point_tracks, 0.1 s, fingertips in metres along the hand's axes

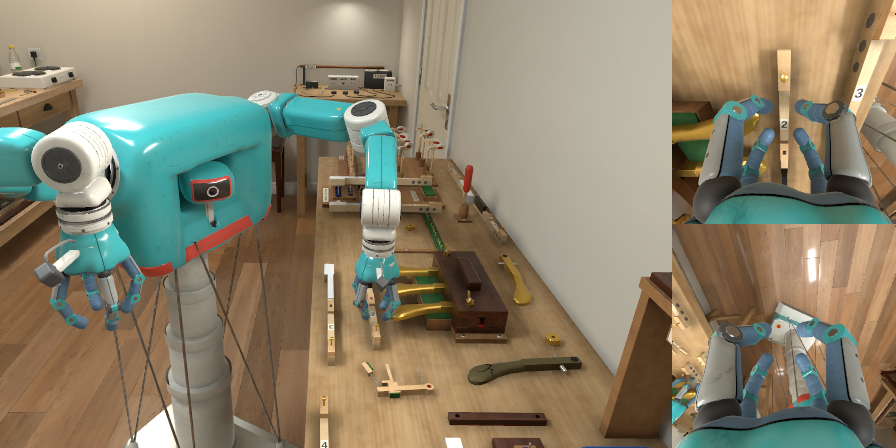R -307 116 681, -3 91 41, -65 -33 69, 42, tips 0 -27 123, 27 0 123, 0 28 123, -27 0 123. L 76 167 1010, -2 92 40, -70 27 -66, 37, tips 0 25 123, 25 0 123, 0 -25 123, -25 0 123. Base. Camera 1460, 2 -91 -41
0: (87.2, 228.7, 0.631)
1: (110.8, 321.8, 0.659)
2: (95.2, 300.8, 0.702)
3 thumb: (0.000, -0.027, 0.123)
4 index: (0.027, 0.000, 0.123)
5 middle: (0.000, 0.028, 0.123)
6 ring: (-0.027, 0.000, 0.123)
10: (376.9, 253.4, 0.962)
11: (364.3, 313.8, 0.991)
12: (383.1, 302.8, 1.029)
13 thumb: (0.000, 0.025, 0.123)
14 index: (0.025, 0.000, 0.123)
15 middle: (0.000, -0.025, 0.123)
16 ring: (-0.025, 0.000, 0.123)
base: (0.000, 0.000, 0.000)

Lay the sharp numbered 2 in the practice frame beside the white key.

0: (87.1, 228.6, 0.631)
1: (110.8, 321.7, 0.659)
2: (95.1, 300.7, 0.702)
3 thumb: (0.000, -0.027, 0.122)
4 index: (0.028, 0.000, 0.123)
6 ring: (-0.028, 0.000, 0.123)
10: (377.2, 256.1, 0.964)
11: (364.4, 316.3, 0.993)
12: (383.2, 305.2, 1.030)
14 index: (0.026, 0.000, 0.123)
